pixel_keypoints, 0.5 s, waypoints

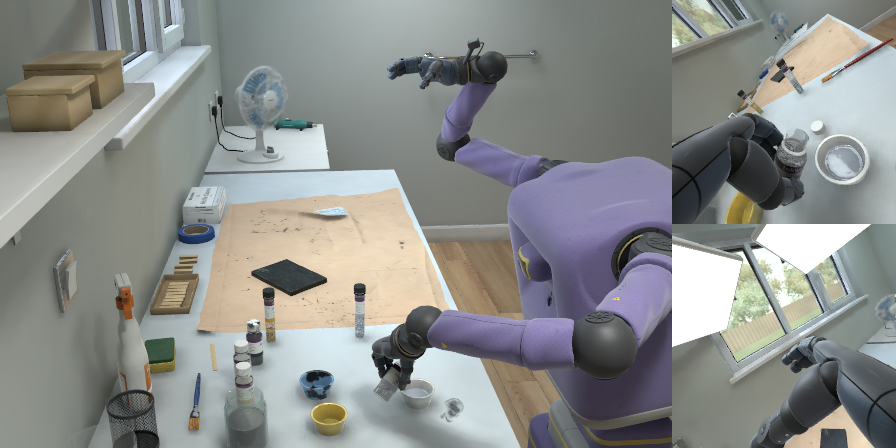R 167 -338 1651, -77 48 -41, -62 -43 66, 83, tips 17 -11 104, 26 92 107, 7 92 107. L 110 289 1353, -1 90 45, 55 37 -74, 27, tips 17 -17 106, 26 -59 106, 7 -60 106. Camera 828, -1 -94 -35

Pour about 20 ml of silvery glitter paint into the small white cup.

R591299499577342497548328482t500514502i500487500m500489500 L563625507576691531563679519t501484497i500511496m500506498
